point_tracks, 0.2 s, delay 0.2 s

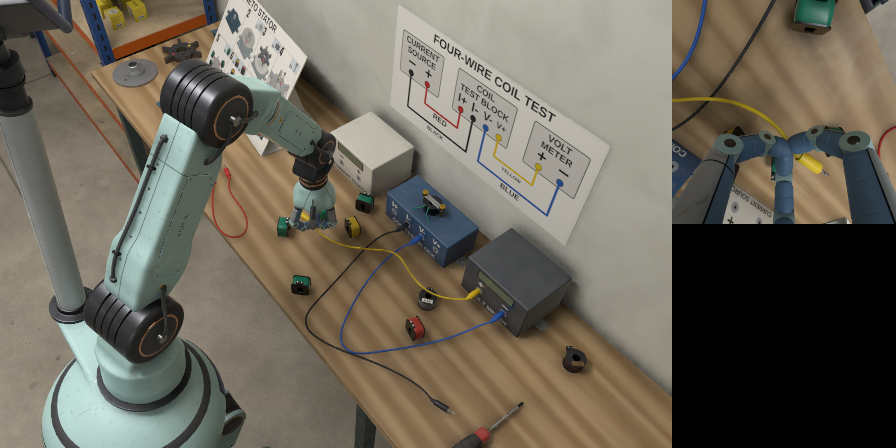R -45 4 1412, 1 63 78, -85 -40 33, 0, tips 0 0 132, 9 8 132, -7 4 132. Base. Camera 1173, 0 -64 -77
0: (313.2, 189.1, 1.318)
1: (319.0, 226.3, 1.408)
2: (311.6, 222.8, 1.415)
3: (0.000, 0.000, 0.132)
4: (0.009, 0.008, 0.132)
5: (-0.007, 0.004, 0.132)
base: (0.000, 0.000, 0.000)

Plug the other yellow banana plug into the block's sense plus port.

0: (313.1, 188.2, 1.316)
1: (320.7, 226.4, 1.405)
2: (309.8, 221.2, 1.414)
3: (0.000, 0.013, 0.121)
4: (-0.009, -0.006, 0.117)
5: (0.009, -0.005, 0.117)
